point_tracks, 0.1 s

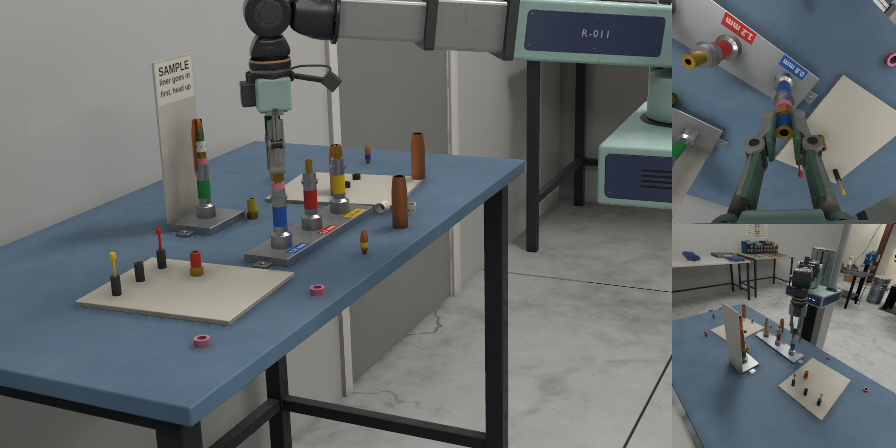R -92 -95 1675, 5 96 29, 16 28 -95, 15. Camera 1388, -5 -95 -29
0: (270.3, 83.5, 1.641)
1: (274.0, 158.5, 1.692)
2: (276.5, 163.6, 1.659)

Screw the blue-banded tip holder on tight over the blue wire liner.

0: (270.4, 82.7, 1.640)
1: (279.8, 158.1, 1.687)
2: (270.6, 162.3, 1.663)
